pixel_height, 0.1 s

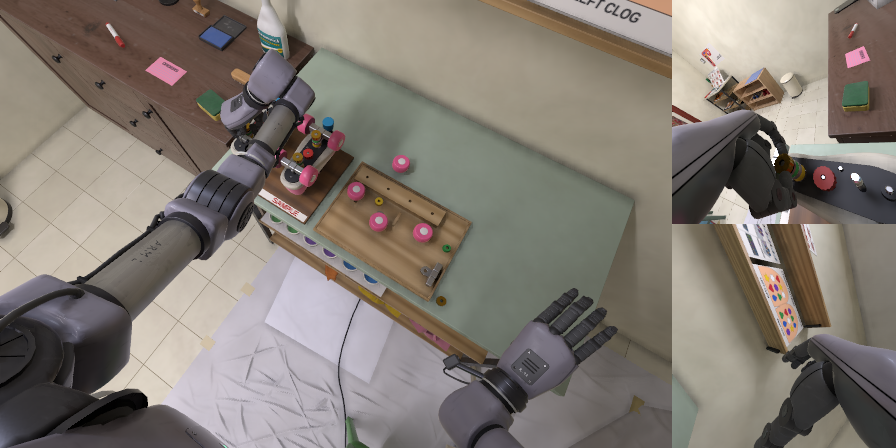R 368 570 44, 82 44 37, 18 -80 57, 96, tips 15 -12 123, 26 105 124, 5 106 125, -16 106 122, -40 102 103. L -234 712 538, 0 100 0, 100 0 5, 9, tips 15 -29 108, 22 -62 109, 5 -44 66, -12 -41 58, -27 -38 54. Base. Head 33 69. Camera 869, 0 93 36, 100 0 0

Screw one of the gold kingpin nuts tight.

R558323299i500500500m500500500r500500500 L245129157500526499491t501494498i499507497m500500498r500499499l500500499 B500500500 E499500
